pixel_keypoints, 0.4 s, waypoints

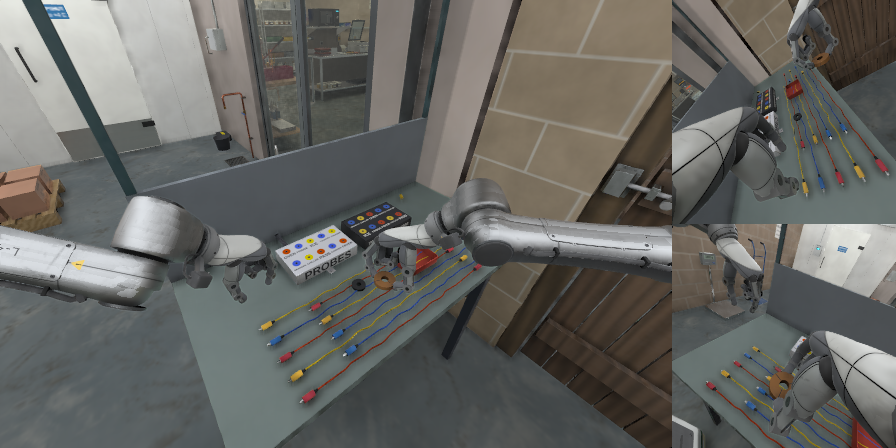R 97 117 564, -21 90 37, -75 -40 53, 24, tips 15 21 122, 17 74 124, 7 48 68, -11 46 60. L -160 128 550, 0 80 60, -66 45 -60, 27, tips 14 -21 134, 16 -81 135, 7 -47 80, -11 -44 71. Base. Head -4 37. Camera 674, 0 -80 -60

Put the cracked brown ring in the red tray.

R564505514553587521541577507t504509499i501491497m500500500r500499501 L408526500411603503428584497t500500500i500500500m500500500r500500499 B500500500
